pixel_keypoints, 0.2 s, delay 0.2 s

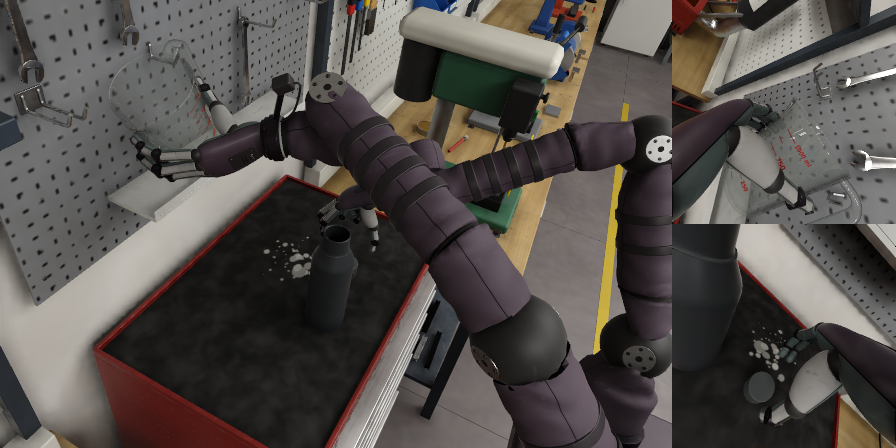R 30 36 1093, -12 76 64, -95 -27 15, 80, tips 15 -7 140, 24 88 141, 6 89 141, -9 33 70, -22 32 63. L -242 -160 736, -80 -50 32, 58 -77 27, 109, tips 15 22 138, 21 -102 140, 4 -102 140, -13 -102 136, -28 -101 121. Camera 826, 12 -75 -65

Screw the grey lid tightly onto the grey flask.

R519471514532544514491526513t499503500i500499499m500499500r500500499l500499500 L389384520350293513302378516t499474506i499523501m501513500r500503500l500501500
